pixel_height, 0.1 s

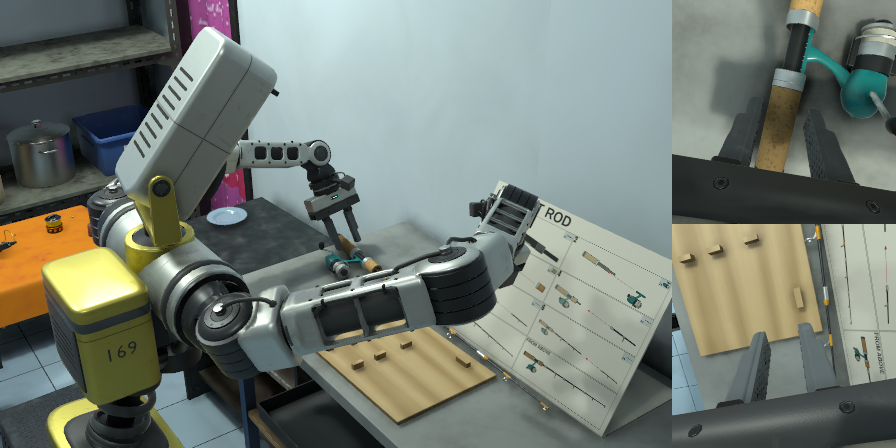R 209 768 1232, -22 94 26, 84 4 54, 26. L -5 901 1712, 33 91 -25, -85 18 -49, 37. Base. Camera 936, -1 45 89, 100 3 0

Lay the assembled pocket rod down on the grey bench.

R474299168500500500500 L343225075
